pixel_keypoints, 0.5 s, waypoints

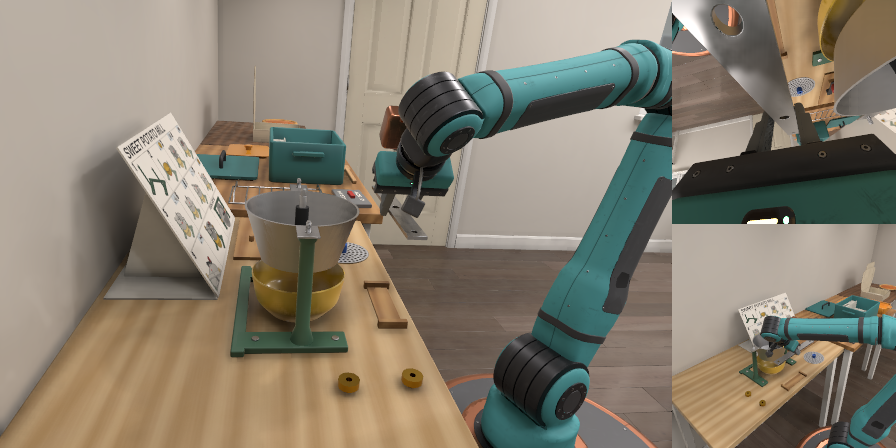R 101 -27 791, -14 50 86, -99 -4 -14, 30. Camera 425, 8 -94 -34

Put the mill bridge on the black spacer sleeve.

R492333432488412439475412444
